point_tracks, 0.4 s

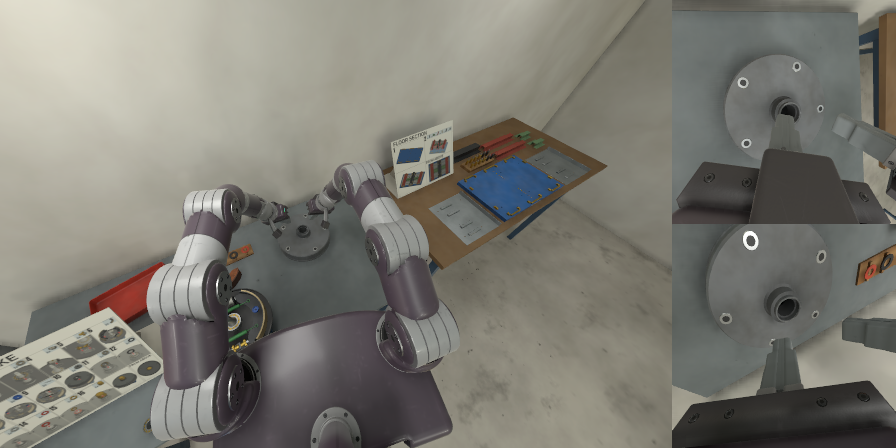R -104 -34 949, -45 34 83, -86 8 -50, 0. L -203 -17 932, 29 18 94, 93 -29 -23, 0. Base. Camera 914, 0 -59 -81
0: (321.8, 203.2, 0.849)
1: (312.6, 214.7, 0.954)
2: (308.3, 215.0, 0.944)
10: (270.1, 212.4, 0.819)
11: (288.4, 218.2, 0.930)
12: (284.1, 219.6, 0.934)
base: (0.000, 0.000, 0.000)

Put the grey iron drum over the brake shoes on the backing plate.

0: (322.0, 207.0, 0.868)
1: (313.0, 217.9, 0.972)
2: (308.7, 218.3, 0.962)
10: (271.5, 216.2, 0.838)
11: (289.2, 221.4, 0.949)
12: (285.1, 222.8, 0.953)
